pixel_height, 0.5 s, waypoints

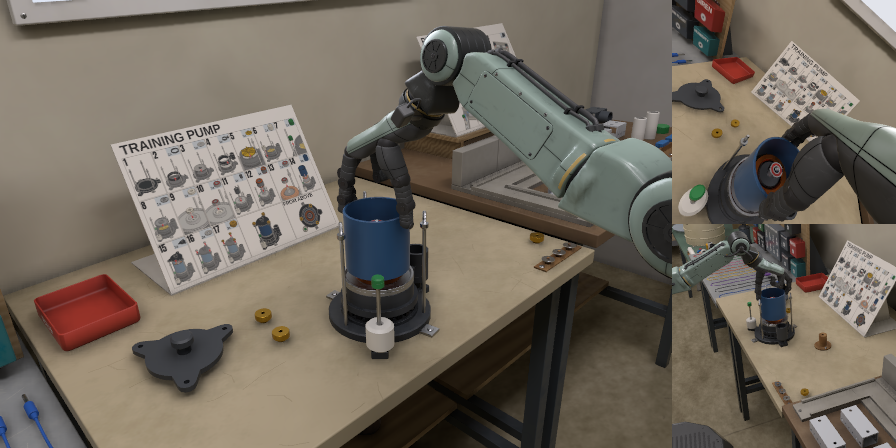R 45 325 786, 0 100 -1, -72 1 69, 98, tips 20 -1 150, 30 117 152, 8 115 150, -13 52 68. Base. Camera 516, -2 40 91, 100 6 0

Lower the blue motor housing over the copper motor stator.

R376210189500500500485t500523501i499491502m500485499r500500500 B500500500
